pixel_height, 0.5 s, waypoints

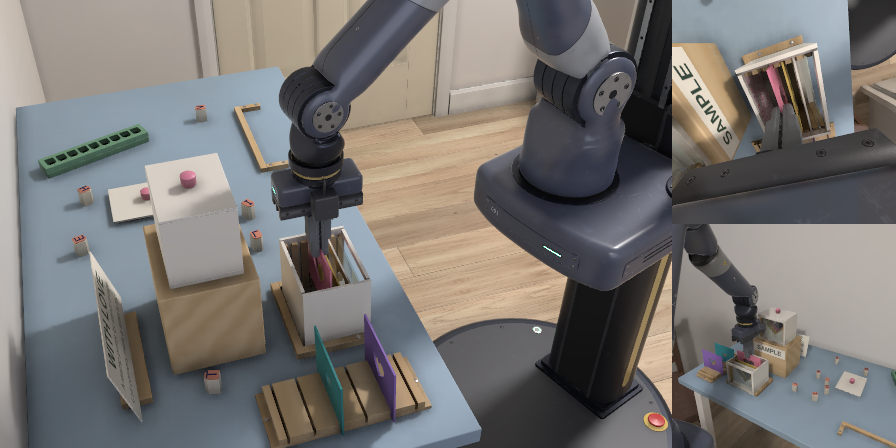R -30 731 866, 0 100 0, 95 0 30, 2. Camera 862, 0 62 78, 100 1 0

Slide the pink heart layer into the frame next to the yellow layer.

R318255111499500501498
